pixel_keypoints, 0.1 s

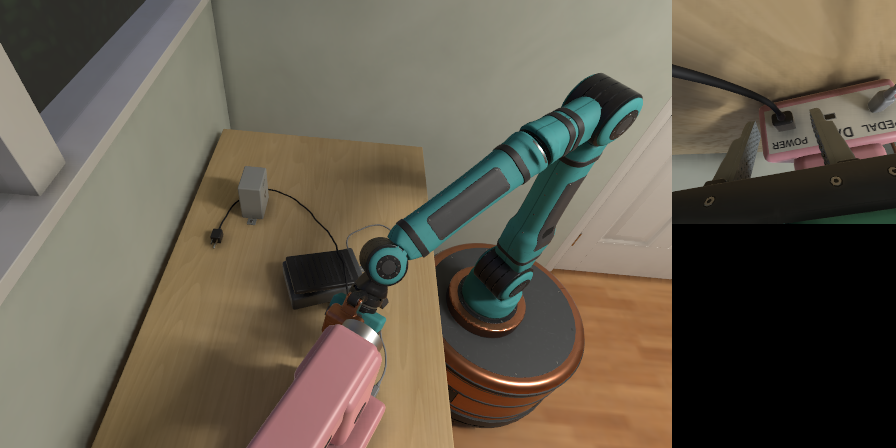R -1 274 862, -43 90 11, 84 44 -32, 54. Base. Camera 879, 6 -66 -75

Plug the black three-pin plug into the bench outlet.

R530604498 B500500500
